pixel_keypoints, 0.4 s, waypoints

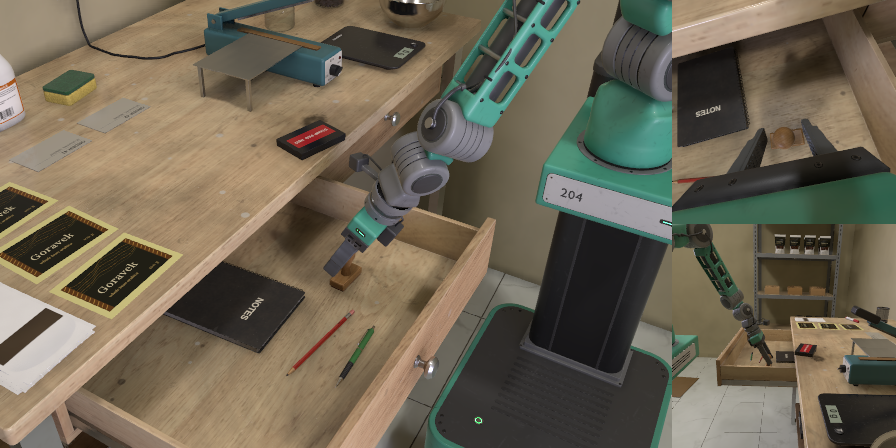R 12 56 1222, -42 55 72, 51 -51 69, 60. Camera 829, 1 -80 -60

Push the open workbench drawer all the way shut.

R584455393529538398553498403
